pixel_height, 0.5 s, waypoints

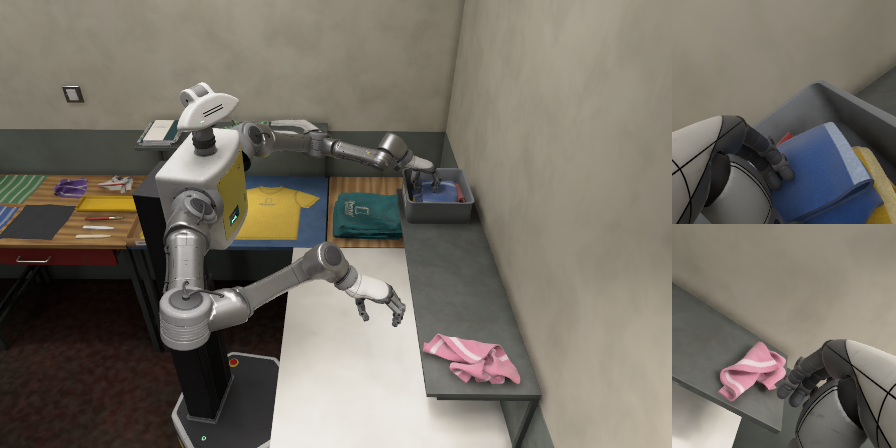R 116 989 913, 17 98 -3, 97 -18 -15, 59, tips 12 13 134, 24 88 136, 6 89 135, -11 89 131. L 347 1086 1648, 19 98 0, -98 19 1, 39, tips 14 -23 134, 25 -79 136, 7 -79 135, -11 -79 132. Base. Camera 1485, 0 61 80, 100 0 0

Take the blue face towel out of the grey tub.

R379314496500500500501t499500500i500500500m500500500r500500500 L425190390500500499499t500500500i500500500m500499500r500500500 B500500500
